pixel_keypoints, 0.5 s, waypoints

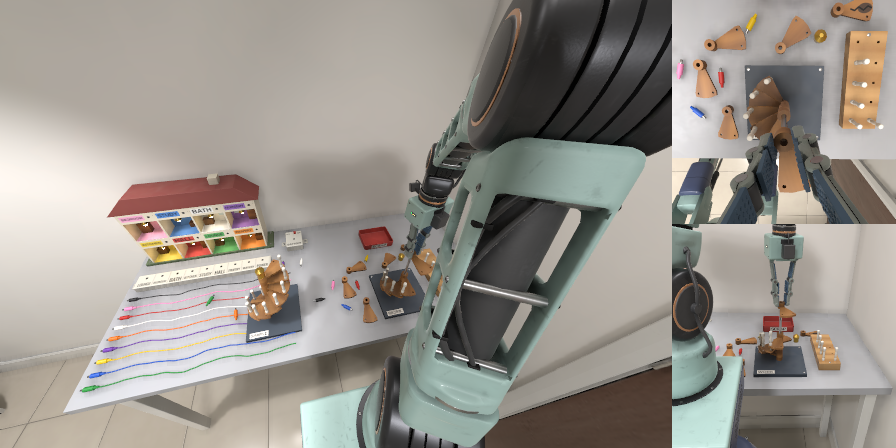R 228 75 659, -1 74 67, 89 -30 35, 20. Base. Camera 728, 0 -74 -67

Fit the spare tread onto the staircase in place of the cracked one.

R582513560570555559574552548 B500500500
